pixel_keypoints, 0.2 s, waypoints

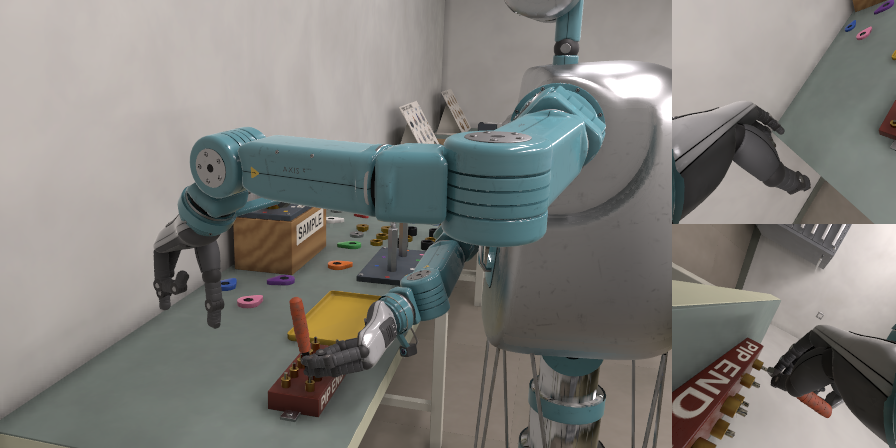R -34 205 994, -96 29 2, 5 21 -98, 4, tips 14 37 124, 20 55 125, 3 56 124. L -183 104 843, 0 97 25, 79 15 -59, 51, tips 15 -1 125, 15 -92 125, 6 -44 74. Base. Camera 517, 0 -97 -25

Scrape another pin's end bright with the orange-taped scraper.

R553673504476704503476712507t507534483i500476487m501490495 L347483500371633502335615499t500500500m500500500 B500500500
